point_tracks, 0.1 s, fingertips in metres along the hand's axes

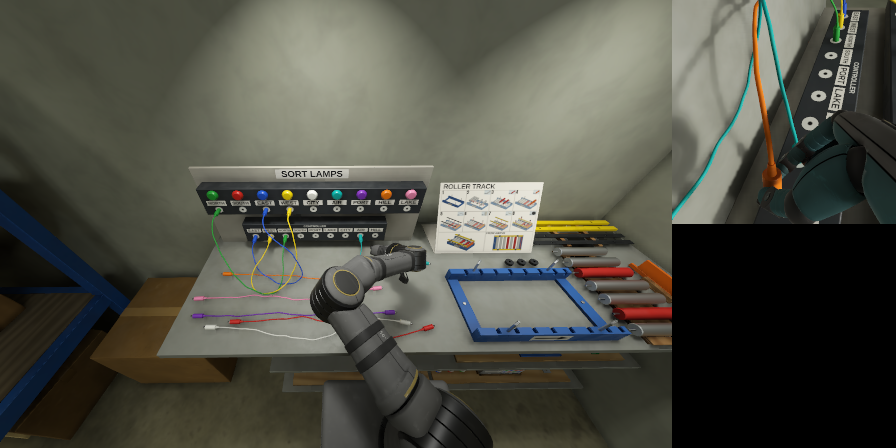R 168 106 859, 23 9 97, -94 -22 25, 4, tips 13 28 104, 13 50 105, 5 38 52. Base. Head 0 42. Camera 741, 0 -75 -66
0: (377.4, 251.7, 0.742)
1: (382.0, 251.4, 0.856)
2: (375.9, 249.8, 0.862)
3 thumb: (0.013, 0.028, 0.104)
4 index: (0.013, 0.050, 0.105)
5 middle: (0.005, 0.038, 0.052)
base: (0.000, 0.000, 0.000)
head: (0.001, 0.725)

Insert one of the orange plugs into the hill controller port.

0: (381.7, 249.5, 0.743)
1: (380.4, 248.1, 0.861)
2: (375.2, 247.7, 0.863)
3 thumb: (0.013, 0.038, 0.101)
4 index: (0.015, 0.039, 0.101)
